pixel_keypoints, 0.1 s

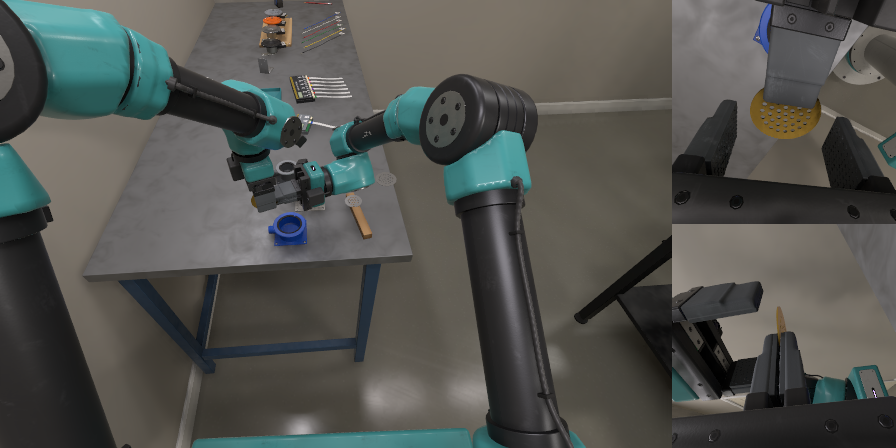R -129 -62 730, -92 30 -27, -1 66 76, 1. L -158 -68 704, 0 66 76, 40 69 -60, 74. Camera 648, 0 -65 -76

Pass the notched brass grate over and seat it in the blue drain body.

R491434500440453504441459497 L418384511434474512422434506
